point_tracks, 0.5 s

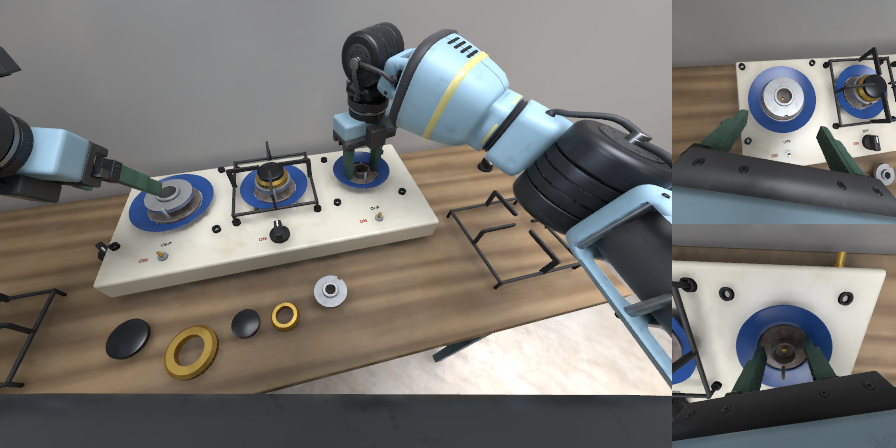R 53 -118 528, 0 63 78, 88 -36 30, 50. L -318 -58 360, 4 14 99, 100 8 -5, 96. Base. Head 0 52. Camera 420, 0 -62 -79
0: (365.8, 112.7, 0.434)
1: (345.7, 172.6, 0.517)
2: (373.9, 162.8, 0.538)
10: (3.7, 146.4, 0.241)
11: (154.5, 186.2, 0.357)
12: (78.4, 180.6, 0.363)
base: (0.000, 0.000, 0.000)
head: (0.002, 0.908)

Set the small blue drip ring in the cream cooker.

0: (365.8, 113.0, 0.436)
1: (347.0, 172.5, 0.519)
2: (372.7, 163.6, 0.538)
10: (3.8, 146.5, 0.241)
11: (154.6, 186.2, 0.357)
12: (78.5, 180.7, 0.363)
head: (0.005, 0.908)
